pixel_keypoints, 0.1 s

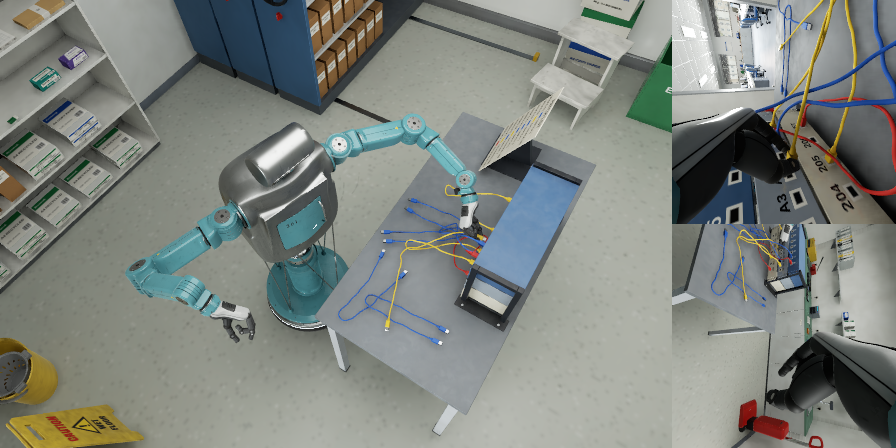R -274 336 1403, 16 90 41, 98 -18 0, 15, tips 15 26 124, 15 68 126, 6 44 74. L 540 45 1788, 64 68 35, 57 -73 38, 2, tips 17 -35 124, 17 -58 126, 7 -45 63. Base. Camera 2526, -9 -52 -85

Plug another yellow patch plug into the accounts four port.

R397617500403668500412665500t500499500i500500500m500500500 L624485499642515498641518501t502473489i504528487m500500500
